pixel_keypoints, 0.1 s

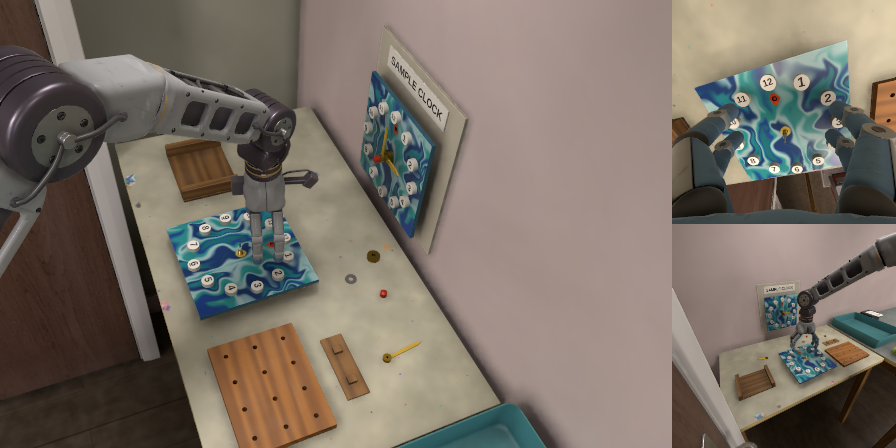R -130 13 1120, -8 67 74, 19 74 -65, 102, tips 18 -59 147, 18 59 147, -18 59 147, -18 -59 146. Base. Camera 1723, 7 -68 -73

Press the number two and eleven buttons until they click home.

R425432499415470496438540502t500499501i500500500m500500500r500501501
